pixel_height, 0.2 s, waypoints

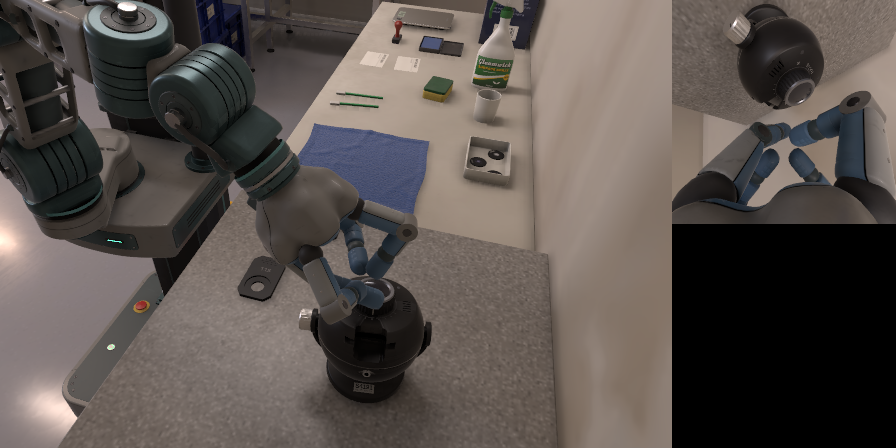R 51 403 342, 62 75 -22, 78 -63 2, 2, tips 0 0 157, 21 0 124, 0 21 125, -21 0 124. Camera 594, 2 66 75, 100 -3 0

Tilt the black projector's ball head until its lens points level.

R370304172500499500499t500499500i500500501m500500500r500500501
